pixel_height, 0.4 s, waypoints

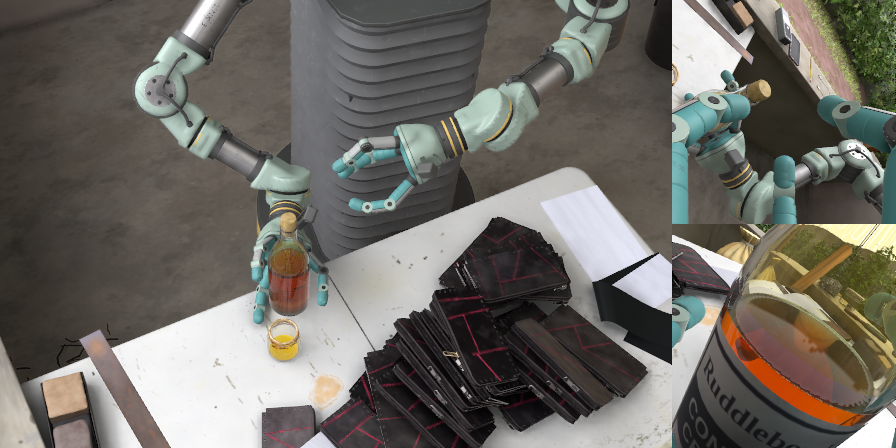R -46 1418 945, -3 0 -100, -100 0 3, 125, tips 0 -68 147, 61 35 147, -62 36 147. L 59 1197 1013, -91 33 -24, -33 -94 -6, 56, tips 0 36 146, 31 -18 147, -31 -18 147. Camera 1491, 3 79 61, 100 -3 0

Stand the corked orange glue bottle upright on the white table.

R278290074500500500498t500500500i498499500m498500500 L348179294500500500501t500499500i500500500m499500500
